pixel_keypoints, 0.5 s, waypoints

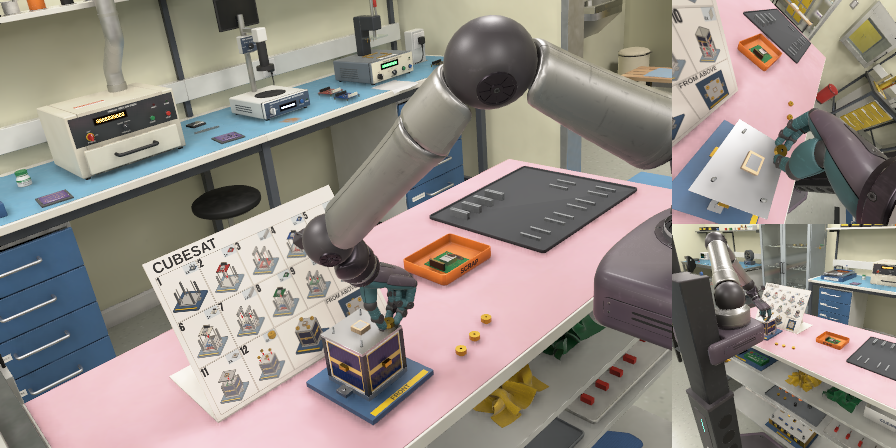R 88 163 1074, 13 90 42, 73 -37 58, 11, tips 15 33 124, 24 59 125, 6 60 125, -10 43 56, -22 42 51. Base. Camera 1585, -14 -90 -41

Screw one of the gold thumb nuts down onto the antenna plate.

R542548501544641509555639491t502523491i498490496m499491496r499500501l500500500 B500500500
